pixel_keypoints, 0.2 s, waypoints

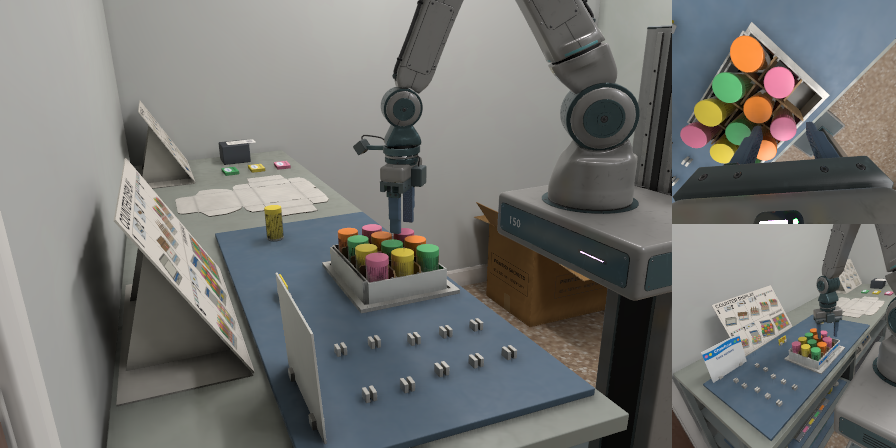R 131 -5 1087, 5 95 32, 45 -31 84, 62. Camera 467, -5 -95 -32

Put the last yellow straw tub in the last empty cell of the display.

R550392513543489512559472512
